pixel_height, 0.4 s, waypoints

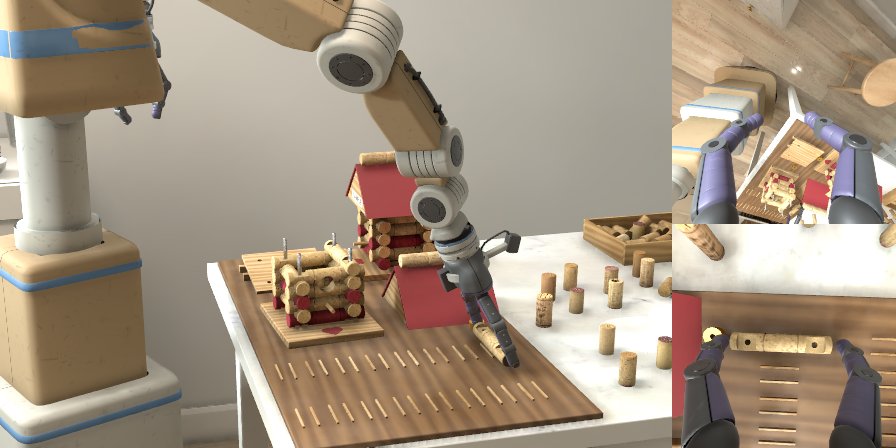R 222 626 1506, 36 93 12, 23 3 -97, 126, tips 0 -73 146, 0 71 146. L -357 388 2002, 0 100 0, 69 0 73, 48, tips 0 33 146, 0 -32 146. Base. Camera 658, 0 29 96, 100 1 0

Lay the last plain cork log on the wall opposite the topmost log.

R496337034496500499496t500503501i500500500 L141112270500500500499t500500500i500500500 B500500500
